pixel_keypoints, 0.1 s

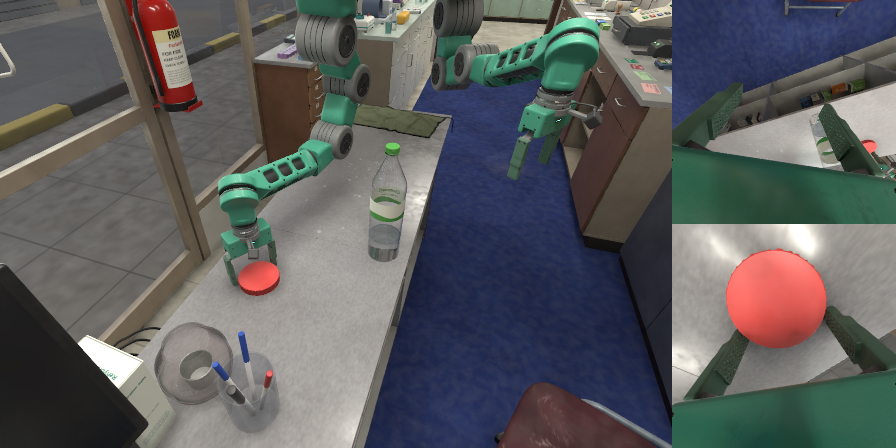R -216 122 987, 1 78 63, -80 38 -46, 104. L 431 -131 835, 1 78 63, -82 37 -44, 104. Base. Camera 729, -1 -78 -63

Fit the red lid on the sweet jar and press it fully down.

R411516500436555496399581504 B500500500
